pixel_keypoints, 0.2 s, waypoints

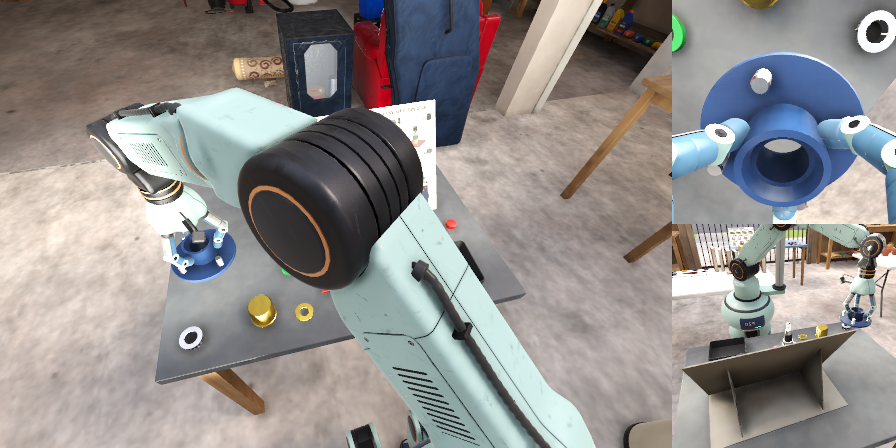R -277 44 597, 0 64 77, -97 18 -14, 51, tips 0 -34 145, 28 17 146, -29 17 145. Base. Camera 650, 0 -64 -77

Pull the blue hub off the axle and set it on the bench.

R343491549380542540352550544t500539479i453472460m548471461 B500500500
